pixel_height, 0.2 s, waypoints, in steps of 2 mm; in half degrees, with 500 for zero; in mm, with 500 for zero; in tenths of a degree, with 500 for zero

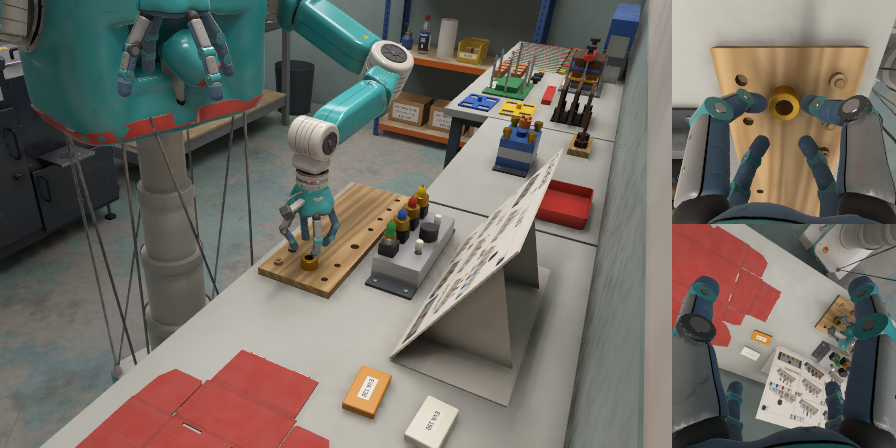R -182 193 676, 0 100 0, 68 0 73, 126, tips 0 -73 123, 72 0 123, 0 72 123, -72 0 123. L -18 563 897, 1 100 0, -95 0 -31, 44, tips 0 29 123, 29 0 123, 0 -29 123, -29 0 123. Base. Camera 1434, 3 50 87, 100 -6 0

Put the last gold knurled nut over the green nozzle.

L309245431t500500500i500500500m500500500r500500500 B500500500
